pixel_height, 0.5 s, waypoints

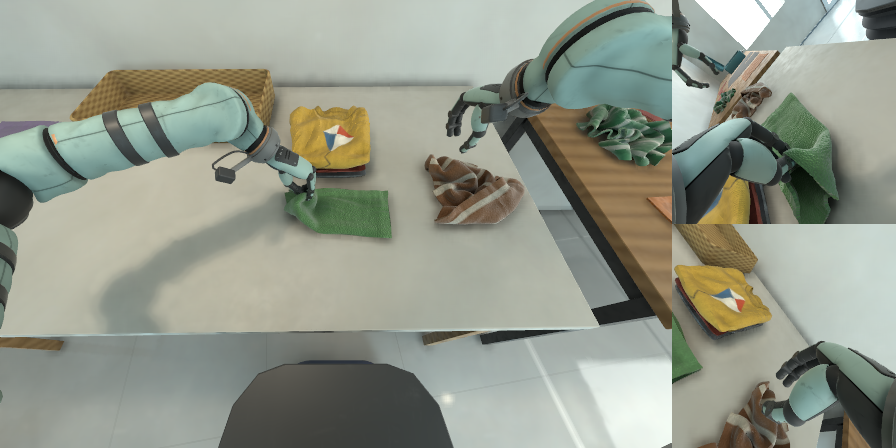R 219 294 352, 0 100 0, -20 0 98, 29, tips 13 19 104, 18 61 105, 3 60 105. L -72 405 315, 0 100 0, -100 0 3, 0, tips 14 -42 101, 18 -51 106, 4 -31 97. Base. Head 0 45. Camera 467, 0 86 51, 100 0 0

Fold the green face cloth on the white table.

R458138173500500500501t500500500i500500500m500500500 L306189075500500500500t506465471i497537477m500501500 B500500500 E500500
